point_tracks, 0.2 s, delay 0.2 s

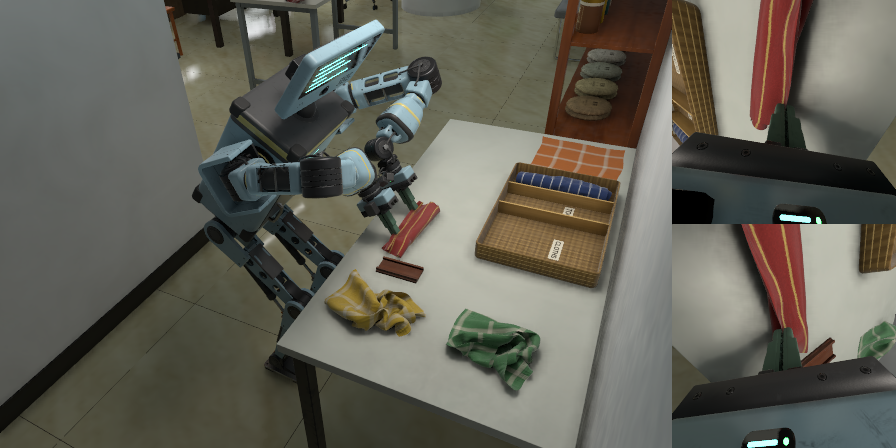R 170 18 1609, 53 82 23, 66 -23 -72, 2. L 239 -56 1708, 52 82 22, -64 21 74, 2. Base. Camera 1825, -7 -80 -60
0: (372.1, 195.1, 1.582)
1: (390.3, 229.8, 1.617)
2: (395.8, 228.2, 1.601)
10: (392.4, 172.6, 1.681)
11: (409.1, 205.9, 1.716)
12: (414.3, 204.3, 1.700)
base: (0.000, 0.000, 0.000)

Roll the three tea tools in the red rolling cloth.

0: (363.4, 197.6, 1.608)
1: (383.8, 231.5, 1.637)
2: (392.0, 227.5, 1.610)
10: (386.9, 175.6, 1.698)
11: (405.7, 208.1, 1.728)
12: (413.6, 204.2, 1.700)
